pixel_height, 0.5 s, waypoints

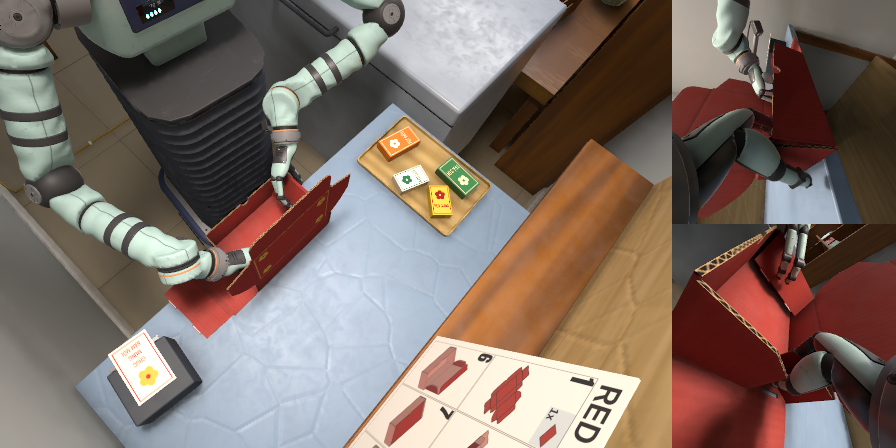R -102 887 224, 21 96 -17, 88 -11 46, 0, tips 11 33 104, 18 43 106, 4 42 105. L -22 864 413, 42 82 -38, 37 23 90, 57, tips 13 -3 106, 18 -67 106, 4 -79 106. Base. Camera 903, 9 93 36, 100 -9 0

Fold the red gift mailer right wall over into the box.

R253272003500499501500t506532482i497478488m500490494 L308202030510529477496t500499499i499505499m500502499 B500500500
